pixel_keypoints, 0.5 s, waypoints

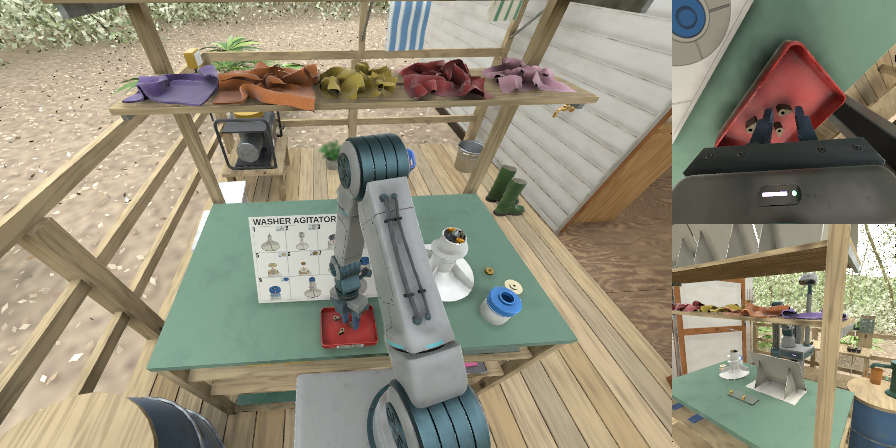R 46 307 813, 10 87 48, 74 26 -62, 31. Base. Camera 825, 0 -70 -71

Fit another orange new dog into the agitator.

R515589463511628468524640467 B500500500
